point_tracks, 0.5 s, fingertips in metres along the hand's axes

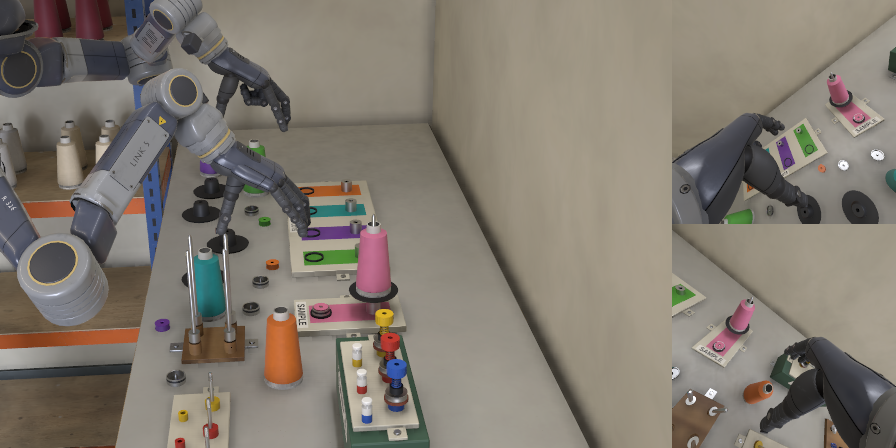R -110 2 1465, 1 91 41, 100 -5 7, 96, tips 15 -12 123, 21 106 124, 4 106 125, -13 107 122, -28 104 102. L -151 -174 1741, 1 91 41, -100 4 -7, 96, tips 15 11 123, 23 -106 124, 6 -105 125, -10 -40 66, -22 -39 60. Base. Camera 1693, -1 -91 -41
0: (256.6, 147.8, 1.415)
1: (221.0, 226.2, 1.461)
2: (299.7, 222.6, 1.468)
3 thumb: (0.015, -0.012, 0.123)
4 index: (0.021, 0.106, 0.124)
5 middle: (0.004, 0.106, 0.125)
6 ring: (-0.013, 0.107, 0.122)
7 little: (-0.028, 0.104, 0.102)
10: (245.7, 57.0, 1.691)
11: (216.0, 125.3, 1.737)
12: (282.3, 122.8, 1.745)
13 thumb: (0.015, 0.011, 0.123)
14 index: (0.023, -0.106, 0.124)
15 middle: (0.006, -0.105, 0.125)
16 ring: (-0.010, -0.040, 0.066)
17 little: (-0.022, -0.039, 0.060)
base: (0.000, 0.000, 0.000)

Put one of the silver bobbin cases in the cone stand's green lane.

0: (259.7, 150.2, 1.413)
1: (223.5, 228.3, 1.459)
2: (302.3, 225.1, 1.467)
10: (248.3, 58.3, 1.689)
11: (218.2, 126.5, 1.735)
12: (284.5, 124.2, 1.742)
13 thumb: (0.015, 0.012, 0.123)
16 ring: (-0.010, -0.041, 0.066)
17 little: (-0.021, -0.040, 0.061)
base: (0.000, 0.000, -0.001)
